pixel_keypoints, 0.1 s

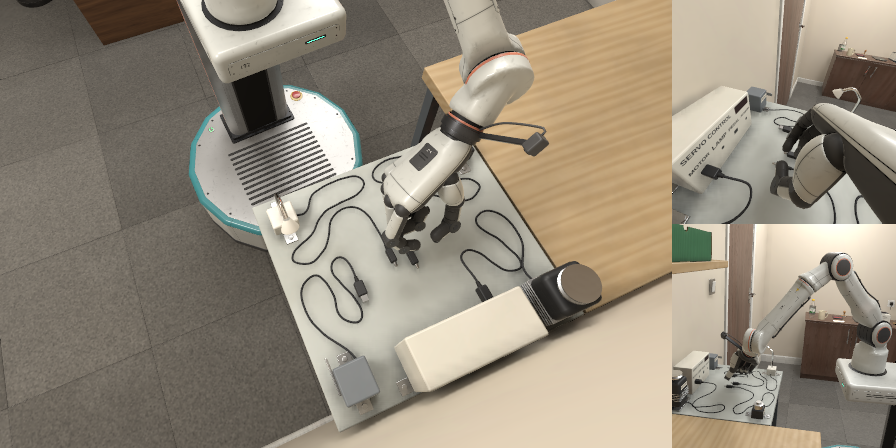R 155 35 713, 18 74 65, -93 35 -14, 8, tips 25 46 155, 25 88 157, 9 62 105, -14 57 94, -31 55 85. Base. Camera 1537, 0 -38 -92

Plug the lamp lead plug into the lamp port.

R560431515570508516559515517t500500500i500499500m500500500r500501499l501500499 B500500500
